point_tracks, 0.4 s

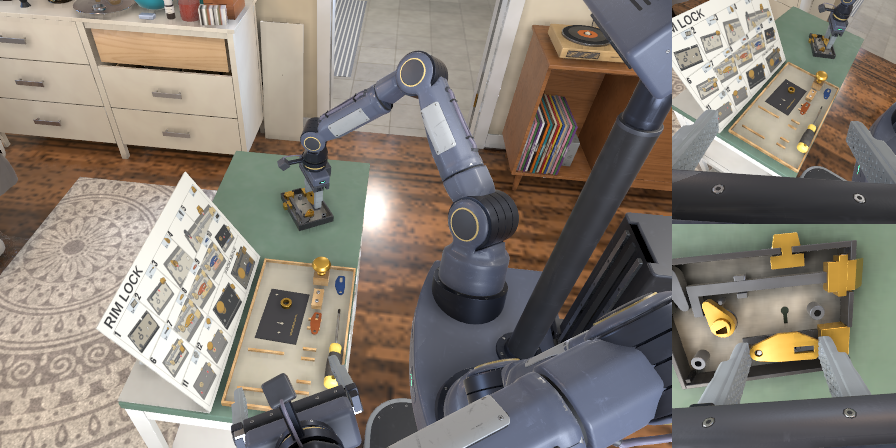R -66 -80 1407, -6 66 75, -40 -70 59, 58. L -58 196 598, -23 -22 95, 94 -29 17, 110. Base. Camera 948, 3 -72 -69
0: (313.4, 164.1, 1.317)
1: (317.3, 204.4, 1.385)
2: (307.2, 186.4, 1.430)
10: (305.2, 446.3, 0.485)
11: (337.8, 364.5, 0.609)
12: (236.2, 400.6, 0.587)
base: (0.000, 0.000, 0.000)

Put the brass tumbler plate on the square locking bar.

0: (313.4, 164.8, 1.319)
1: (318.0, 206.4, 1.383)
2: (306.6, 185.8, 1.434)
10: (305.4, 446.3, 0.485)
11: (337.9, 364.5, 0.609)
12: (236.2, 400.5, 0.587)
